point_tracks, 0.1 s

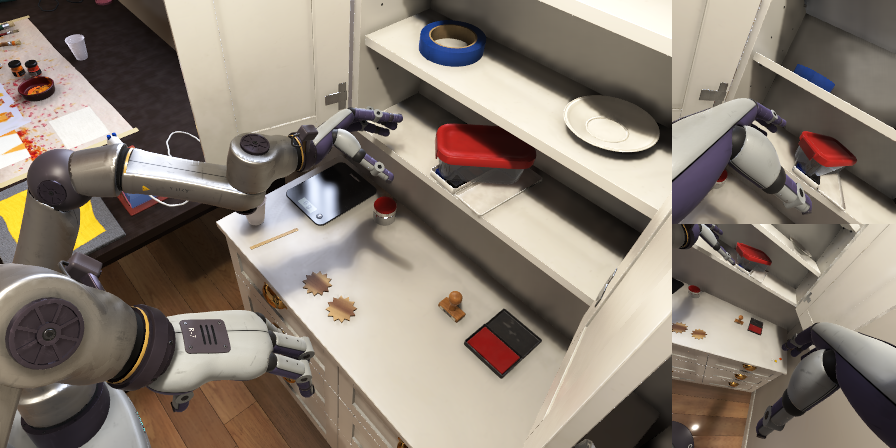R -103 167 537, 0 66 75, 94 -26 23, 106, tips 16 -12 136, 28 115 137, 6 116 138, -18 116 134. L 94 -134 879, 92 31 24, -14 83 -53, 106, tips 17 13 136, 28 -115 137, 6 -116 137, -18 -116 134. Camera 1043, 0 -66 -75
0: (219.4, 321.9, 0.446)
1: (179.6, 399.7, 0.522)
2: (294.9, 360.1, 0.551)
3: (0.016, -0.012, 0.136)
4: (0.028, 0.115, 0.137)
5: (0.006, 0.116, 0.138)
6: (-0.018, 0.116, 0.134)
10: (325.2, 121.7, 0.850)
11: (385.3, 174.4, 0.845)
12: (391.5, 120.3, 0.912)
13: (0.017, 0.013, 0.136)
14: (0.028, -0.115, 0.137)
15: (0.006, -0.116, 0.137)
16: (-0.018, -0.116, 0.134)

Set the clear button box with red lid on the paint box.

0: (219.2, 321.8, 0.446)
1: (179.7, 399.7, 0.522)
2: (295.0, 360.0, 0.551)
10: (310.7, 124.4, 0.832)
11: (370.7, 179.8, 0.830)
12: (378.5, 124.6, 0.897)
13: (0.016, 0.013, 0.136)
14: (0.028, -0.115, 0.138)
15: (0.005, -0.116, 0.137)
